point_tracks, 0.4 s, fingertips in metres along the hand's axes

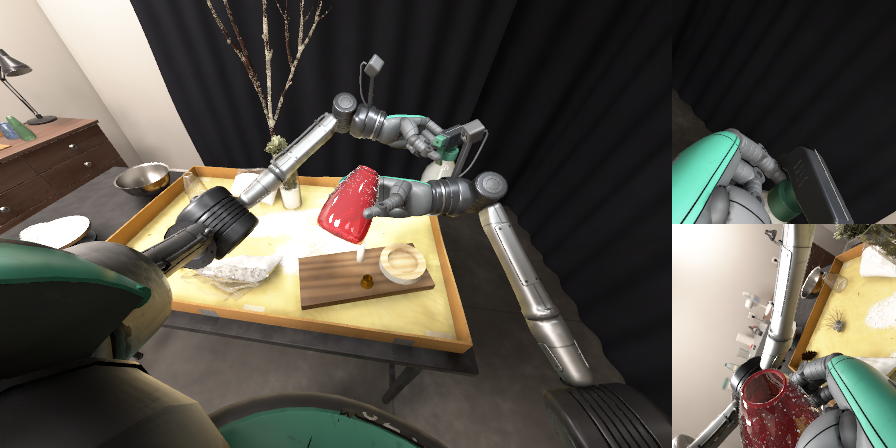R 25 -30 353, -79 36 -49, -60 -34 73, 68, tips 15 6 124, 21 87 125, 4 91 125, -12 88 122, -28 85 109. L 218 -149 453, 62 71 -33, -76 42 -50, 33, tips 14 -13 124, 14 -77 125, 6 -45 63, -10 -43 57, -22 -42 51. Base. Head 20 44. Camera 591, 0 -72 -70
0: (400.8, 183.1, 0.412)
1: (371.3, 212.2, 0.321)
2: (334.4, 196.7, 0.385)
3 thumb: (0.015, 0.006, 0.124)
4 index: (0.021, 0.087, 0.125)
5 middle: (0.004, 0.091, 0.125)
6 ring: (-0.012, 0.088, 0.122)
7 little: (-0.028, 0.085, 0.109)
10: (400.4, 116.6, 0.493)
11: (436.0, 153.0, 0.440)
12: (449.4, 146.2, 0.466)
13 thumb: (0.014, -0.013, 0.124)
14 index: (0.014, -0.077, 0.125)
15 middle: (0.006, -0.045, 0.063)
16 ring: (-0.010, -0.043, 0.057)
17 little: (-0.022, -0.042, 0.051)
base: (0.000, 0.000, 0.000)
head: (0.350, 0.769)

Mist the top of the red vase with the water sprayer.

0: (400.7, 183.1, 0.411)
1: (367.6, 210.7, 0.325)
2: (336.9, 197.8, 0.379)
3 thumb: (0.017, 0.029, 0.122)
4 index: (0.020, 0.074, 0.125)
5 middle: (0.005, 0.082, 0.125)
6 ring: (-0.012, 0.084, 0.122)
10: (400.3, 116.1, 0.492)
11: (437.7, 151.6, 0.442)
12: (447.8, 146.5, 0.462)
13 thumb: (0.016, -0.030, 0.122)
14 index: (0.017, -0.060, 0.122)
16 ring: (-0.010, -0.043, 0.056)
17 little: (-0.021, -0.042, 0.052)
